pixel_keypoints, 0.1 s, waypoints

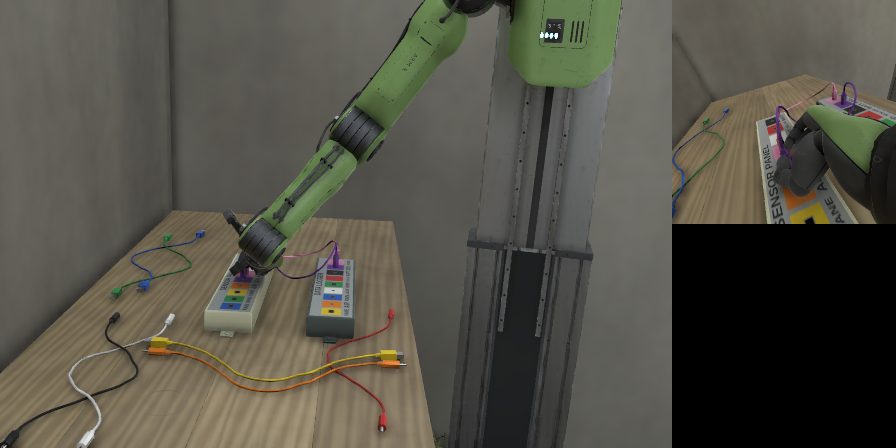R -197 96 1411, -60 52 61, 58 -25 78, 2, tips 18 33 107, 18 57 108, 6 45 63, -10 43 56. Base. Camera 543, 4 -96 -27

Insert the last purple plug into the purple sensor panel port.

R437526500403571502408567498t501522487i505478481m500500500r500499501 B500500501
